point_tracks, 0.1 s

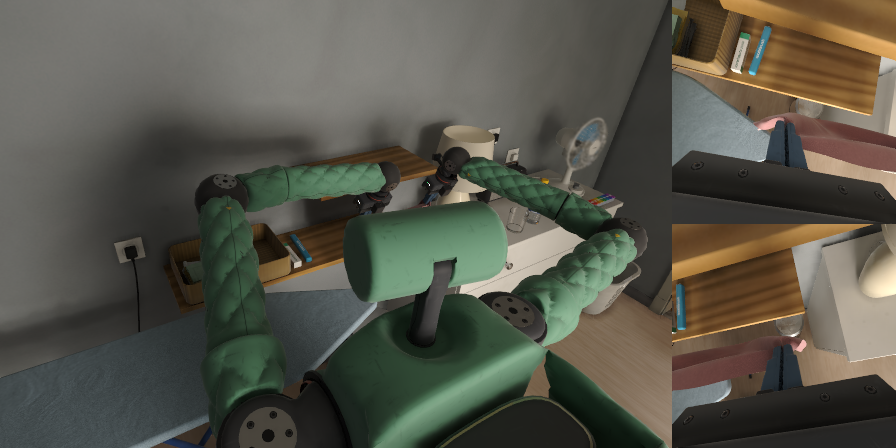R 327 -87 1542, -27 56 78, 85 -23 46, 2. L 89 -23 1420, -26 56 79, 85 -25 46, 2. Base. Camera 975, 4 -85 -53
0: (442.4, 177.2, 1.448)
1: (424.3, 199.4, 1.537)
2: (428.9, 198.1, 1.547)
10: (374.4, 193.9, 1.326)
11: (364.9, 215.3, 1.425)
12: (359.4, 216.9, 1.415)
base: (0.000, 0.000, 0.000)

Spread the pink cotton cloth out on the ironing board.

0: (443.1, 171.0, 1.438)
1: (425.5, 194.3, 1.526)
2: (430.0, 193.1, 1.536)
10: (374.5, 187.3, 1.316)
11: (365.1, 210.2, 1.414)
12: (360.1, 211.6, 1.405)
